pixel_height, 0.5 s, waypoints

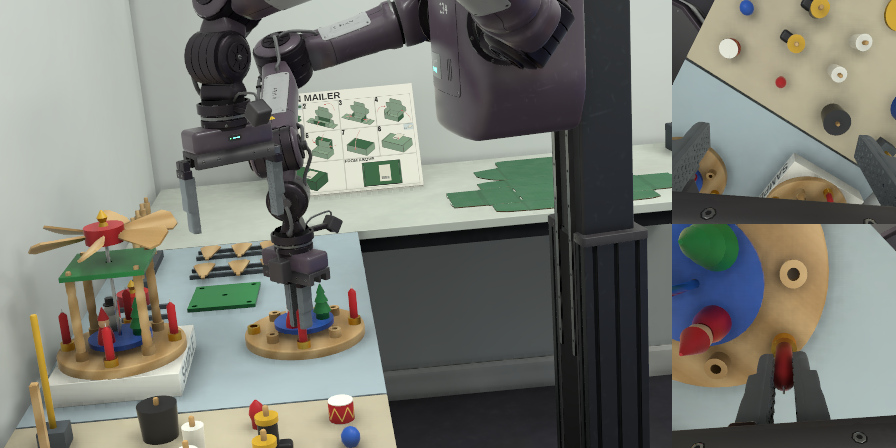R -111 584 1567, 0 100 0, 72 0 -69, 13. L -162 328 1298, 0 100 0, -86 0 -51, 110. Base. Camera 649, -2 26 96, 100 9 0

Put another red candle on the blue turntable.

R300321061500500500523 L235214320500500500500
